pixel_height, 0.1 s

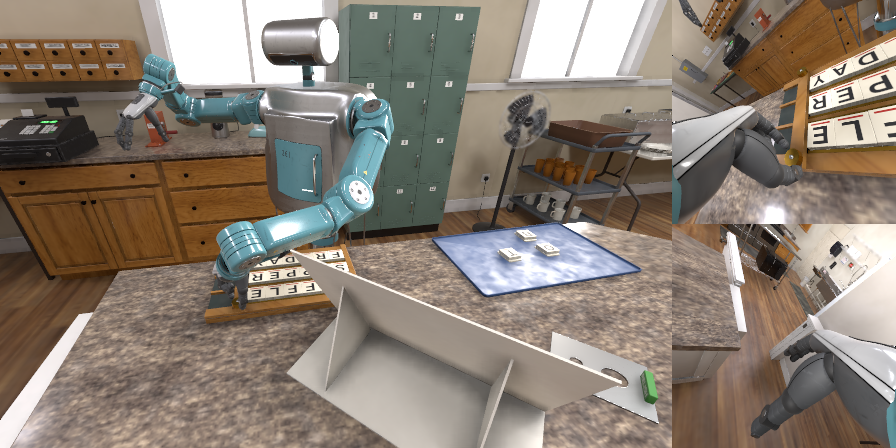R -579 228 947, 0 100 0, -57 0 -82, 96, tips 15 -12 123, 21 106 124, 4 106 125. L -230 485 536, 0 100 0, 72 0 -70, 19, tips 16 -23 124, 15 -71 126, 6 -43 74. Base. Camera 542, 0 48 88, 100 1 0

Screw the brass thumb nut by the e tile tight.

R146141314 L236298057500454500499t500500500i500500500m500500500 B500500500
